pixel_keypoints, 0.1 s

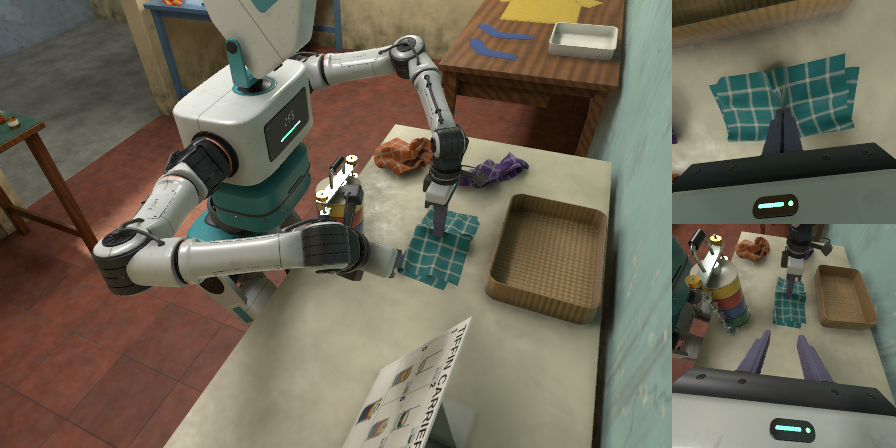R 89 58 870, 40 11 91, 87 28 -41, 50. L 260 17 1182, 7 74 67, -45 62 -64, 2. Base. Camera 855, -6 -75 -66

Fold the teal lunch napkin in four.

R524540500 L603455504598514505600507501 B500500500
